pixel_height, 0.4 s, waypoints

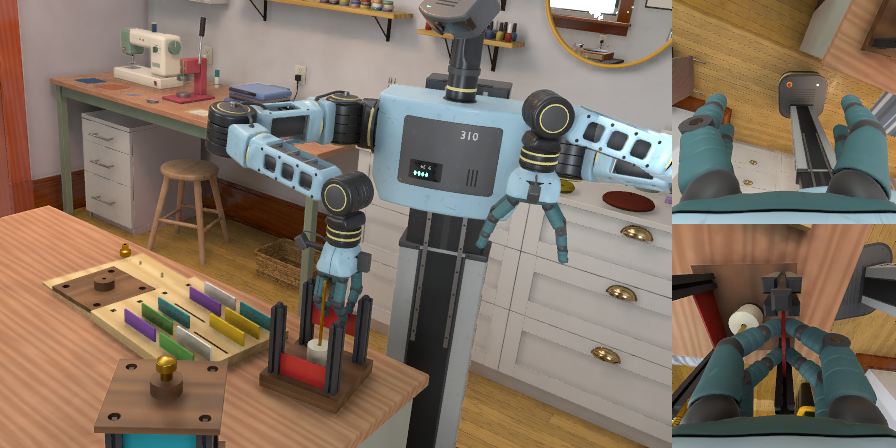R 50 599 1113, 0 100 0, 45 0 89, 0, tips 19 -7 130, 19 6 131, -19 7 130, -19 -7 130. L 348 435 1089, 0 100 0, -96 0 29, 112, tips 19 66 131, 19 -66 131, -19 -66 131, -19 66 131. Base. Camera 712, 3 36 93, 100 -8 0

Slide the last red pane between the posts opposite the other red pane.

R333333067499500500500t500518489i500469479m500472481r500528481 L522243277500500500500 B500500500
